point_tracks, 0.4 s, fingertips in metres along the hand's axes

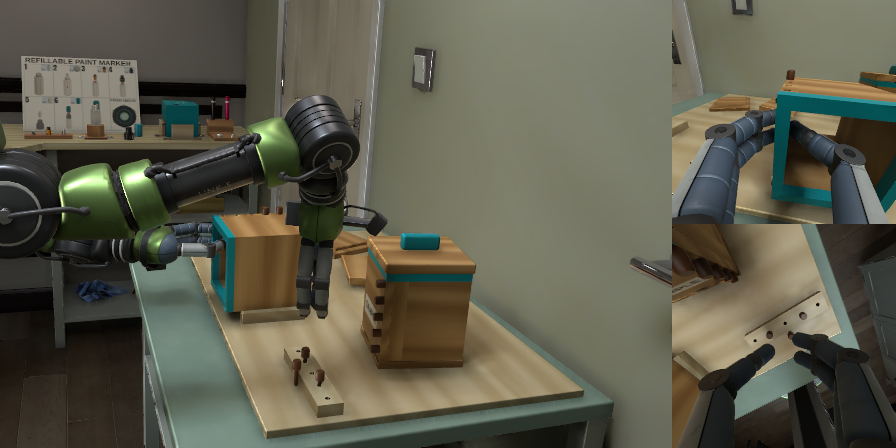R -27 103 952, -8 98 20, -9 19 -98, 19, tips 0 -19 146, 12 18 146, -12 18 147. L -190 27 1229, 90 -7 44, 44 29 -85, 5, tips 0 11 143, 12 -11 145, -12 -11 145. Base. Camera 1296, 6 -96 -28
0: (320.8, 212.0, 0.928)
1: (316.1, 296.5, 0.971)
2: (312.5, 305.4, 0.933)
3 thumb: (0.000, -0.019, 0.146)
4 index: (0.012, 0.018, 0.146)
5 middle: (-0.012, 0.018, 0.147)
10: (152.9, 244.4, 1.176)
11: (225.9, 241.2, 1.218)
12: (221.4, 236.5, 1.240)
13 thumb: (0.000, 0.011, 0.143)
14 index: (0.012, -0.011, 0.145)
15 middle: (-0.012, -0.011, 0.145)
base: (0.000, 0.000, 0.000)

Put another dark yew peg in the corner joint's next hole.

0: (329.8, 237.7, 0.902)
1: (324.4, 325.1, 0.941)
2: (320.7, 334.3, 0.902)
4 index: (0.012, 0.017, 0.146)
5 middle: (-0.012, 0.018, 0.146)
10: (153.0, 244.3, 1.176)
11: (225.6, 240.6, 1.220)
12: (222.0, 236.9, 1.237)
13 thumb: (0.000, -0.007, 0.135)
14 index: (0.012, 0.007, 0.136)
15 middle: (-0.012, 0.006, 0.137)
